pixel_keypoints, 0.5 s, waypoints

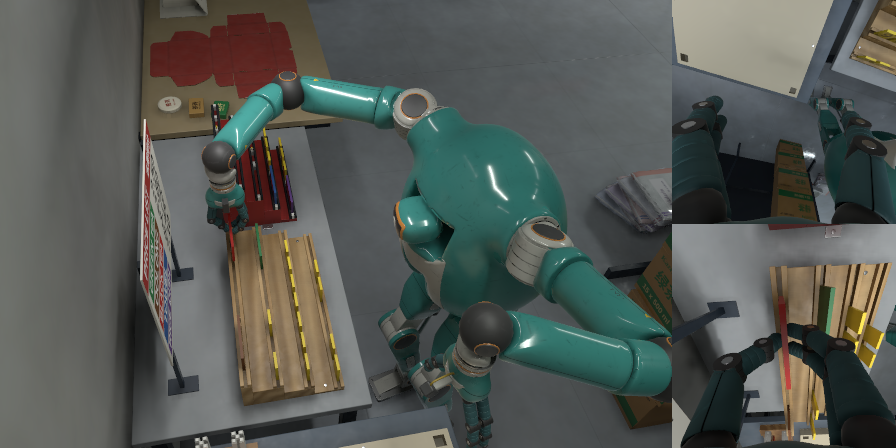R -264 6 1473, -3 65 76, 98 -12 14, 0, tips 0 -8 145, 12 9 146, -12 10 146. L 194 296 982, -4 66 75, -42 -69 58, 126, tips 0 75 145, 12 -74 147, -12 -74 147. Base. Camera 2083, 4 -65 -76

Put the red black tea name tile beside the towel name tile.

R408409527409461526416460526t500515492i500486494m500488494 L630714500592710500640824500 B500500500
